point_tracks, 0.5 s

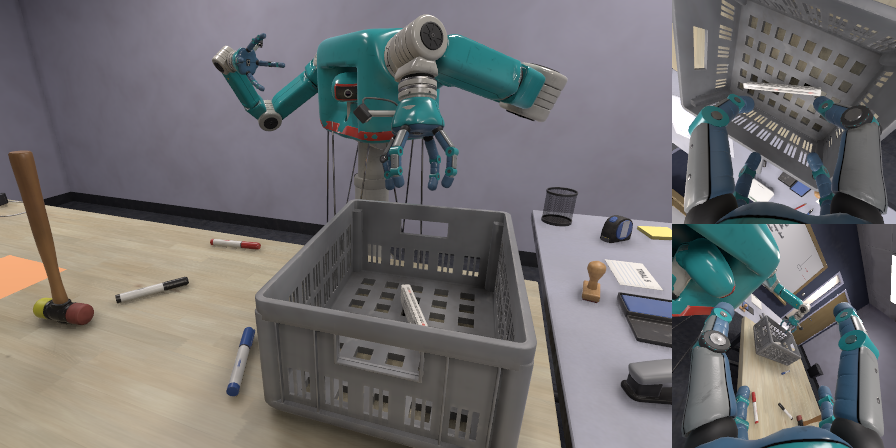R -221 -482 1165, 69 31 -65, -72 18 -67, 126, tips 0 -73 123, 72 0 123, 0 72 123, -72 0 123. L 128 -67 616, 0 100 3, -74 -2 67, 85, tips 0 49 123, 49 0 123, 0 -49 123, -49 0 123. Camera 1169, -2 -93 -36
0: (239.8, 60.4, 1.244)
1: (280.9, 64.2, 1.215)
2: (239.6, 59.4, 1.116)
3: (0.000, -0.073, 0.123)
4: (0.072, 0.000, 0.123)
5: (0.000, 0.072, 0.123)
6: (-0.072, 0.000, 0.123)
10: (416.4, 104.2, 0.613)
11: (388.3, 182.3, 0.652)
12: (446.8, 178.6, 0.581)
13: (0.000, 0.049, 0.123)
14: (0.049, 0.000, 0.123)
15: (0.000, -0.049, 0.123)
16: (-0.049, 0.000, 0.123)

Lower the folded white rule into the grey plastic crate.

0: (239.6, 60.3, 1.243)
1: (280.7, 64.2, 1.214)
2: (239.4, 59.3, 1.116)
10: (416.4, 90.6, 0.608)
11: (387.9, 170.0, 0.647)
12: (447.2, 165.0, 0.577)
14: (0.050, 0.000, 0.123)
15: (0.000, -0.050, 0.123)
